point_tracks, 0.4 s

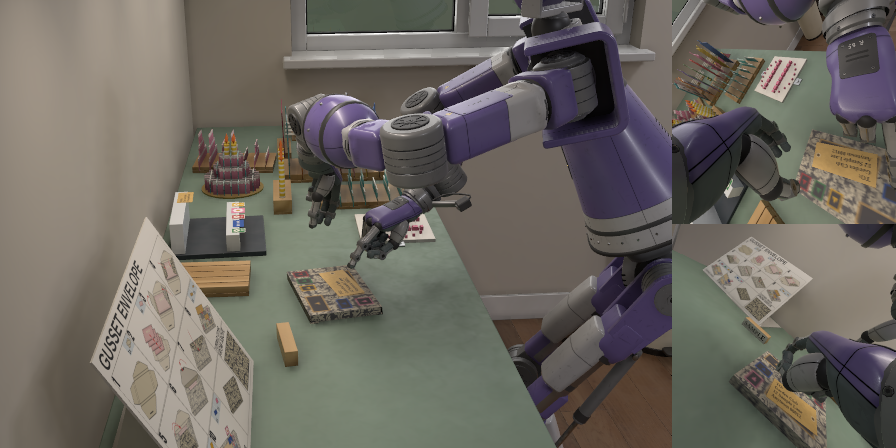R 73 77 1581, -29 94 20, -81 -13 -56, 0, tips 33 78 94, 29 110 121, 5 40 64, -10 38 59. L -32 -9 1614, -20 96 19, -34 12 -93, 40, tips 15 -19 124, 23 -74 125, 6 -74 125, -10 -40 66. Base. Camera 730, -1 -93 -37
0: (393.6, 203.6, 1.557)
1: (378.4, 264.4, 1.587)
2: (370.0, 263.3, 1.575)
3: (0.033, 0.078, 0.094)
4: (0.029, 0.110, 0.121)
5: (0.005, 0.040, 0.064)
6: (-0.010, 0.038, 0.059)
10: (331.0, 157.3, 1.591)
11: (312.5, 220.1, 1.586)
12: (323.8, 216.7, 1.642)
13: (0.015, -0.019, 0.124)
14: (0.023, -0.074, 0.125)
15: (0.006, -0.074, 0.125)
16: (-0.010, -0.040, 0.066)
base: (0.000, 0.000, 0.000)

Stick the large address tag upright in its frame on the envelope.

0: (393.7, 203.4, 1.558)
1: (378.6, 264.3, 1.587)
2: (370.2, 263.1, 1.575)
3: (0.033, 0.078, 0.095)
4: (0.029, 0.111, 0.121)
10: (331.6, 173.9, 1.605)
11: (313.8, 236.4, 1.600)
12: (325.2, 232.6, 1.655)
13: (0.015, -0.020, 0.124)
15: (0.007, -0.075, 0.126)
16: (-0.010, -0.041, 0.066)
